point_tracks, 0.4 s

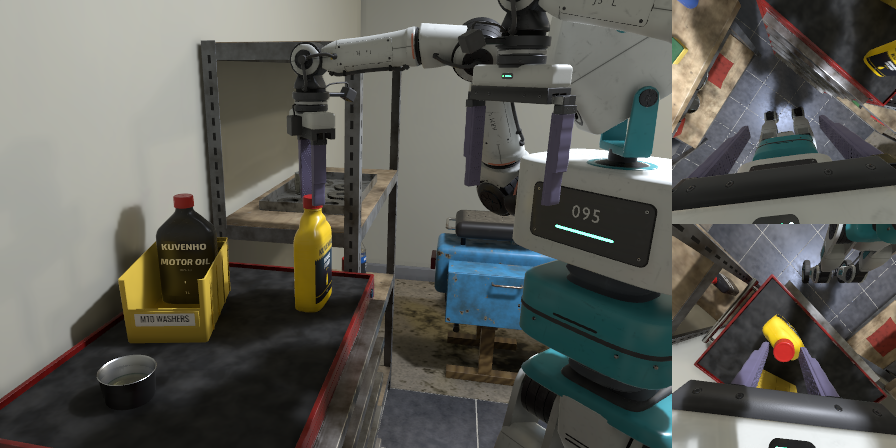R -47 -57 1036, 0 96 29, 39 27 -88, 56. L 247 -54 743, 0 96 29, -53 -24 81, 128. Camera 473, 0 -96 -29
0: (310.5, 134.0, 1.001)
1: (304.9, 190.6, 1.069)
2: (318.3, 198.9, 1.002)
10: (516.2, 98.9, 0.709)
11: (469.4, 176.2, 0.803)
12: (552.7, 195.4, 0.683)

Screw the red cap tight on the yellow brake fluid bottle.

0: (310.8, 134.9, 1.002)
1: (295.4, 193.4, 1.053)
2: (328.2, 197.6, 1.020)
10: (515.9, 98.9, 0.709)
11: (469.1, 176.2, 0.803)
12: (552.4, 195.5, 0.683)
